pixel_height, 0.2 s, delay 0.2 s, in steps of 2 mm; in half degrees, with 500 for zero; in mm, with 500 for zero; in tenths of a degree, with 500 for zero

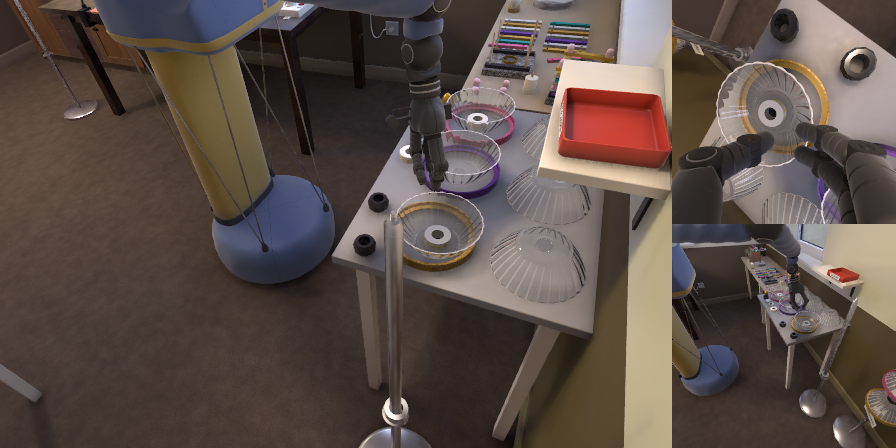R 145 624 727, 8 95 -30, -16 31 94, 24, tips 0 -23 176, 15 23 177, -15 23 177. Base. Camera 1500, -7 71 70, 99 10 0

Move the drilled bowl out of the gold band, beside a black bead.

R428176423485509500502t500498501i500501501m500499500 B500500500
